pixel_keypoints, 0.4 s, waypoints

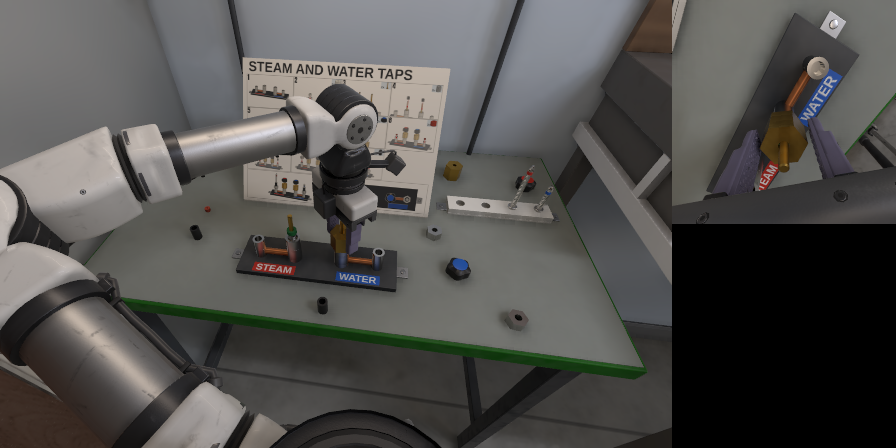R 11 21 576, 0 69 72, 56 60 -57, 47. Base. Head 8 46. Camera 516, 0 -70 -72

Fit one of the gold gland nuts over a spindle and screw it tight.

R506436501486515470524518531 B500500500
